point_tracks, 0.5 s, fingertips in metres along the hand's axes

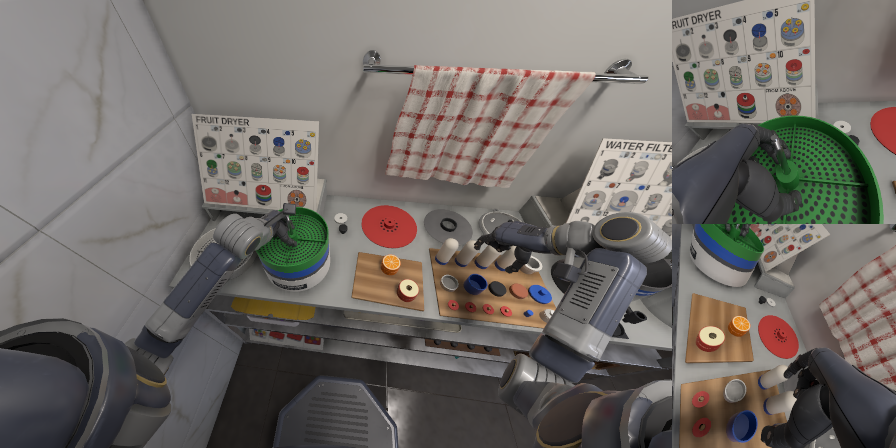R 403 85 589, 4 60 80, -63 -61 49, 46, tips 15 5 125, 15 89 125, 6 43 74, -10 40 66, -22 39 60. L -131 32 673, 40 47 79, 35 71 -61, 43, tips 15 -18 124, 24 -76 125, 6 -76 125, -10 -41 63, -22 -40 57. Base. Head 5 50. Camera 1500, 0 -64 -77
0: (520.9, 229.2, 0.493)
1: (505.4, 265.2, 0.573)
2: (480.4, 247.6, 0.605)
3 thumb: (0.015, 0.005, 0.125)
4 index: (0.015, 0.089, 0.125)
5 middle: (0.006, 0.043, 0.074)
6 ring: (-0.010, 0.040, 0.066)
7 little: (-0.022, 0.039, 0.060)
10: (263.7, 213.3, 0.579)
11: (292.7, 242.3, 0.654)
12: (287.7, 226.3, 0.692)
13 thumb: (0.015, -0.018, 0.124)
14 index: (0.024, -0.076, 0.125)
15 middle: (0.006, -0.076, 0.125)
16 ring: (-0.010, -0.041, 0.063)
17 little: (-0.022, -0.040, 0.057)
base: (0.000, 0.000, 0.000)
head: (0.088, 0.873)

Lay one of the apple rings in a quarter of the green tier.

0: (520.8, 229.2, 0.492)
1: (505.4, 265.2, 0.572)
2: (480.4, 247.5, 0.605)
3 thumb: (0.015, 0.004, 0.125)
7 little: (-0.021, 0.039, 0.059)
10: (245.5, 191.2, 0.510)
11: (276.5, 233.6, 0.575)
12: (273.5, 208.6, 0.631)
13 thumb: (0.015, -0.006, 0.124)
14 index: (0.024, -0.088, 0.125)
15 middle: (0.007, -0.088, 0.125)
16 ring: (-0.010, -0.040, 0.065)
17 little: (-0.021, -0.040, 0.058)
head: (0.090, 0.870)
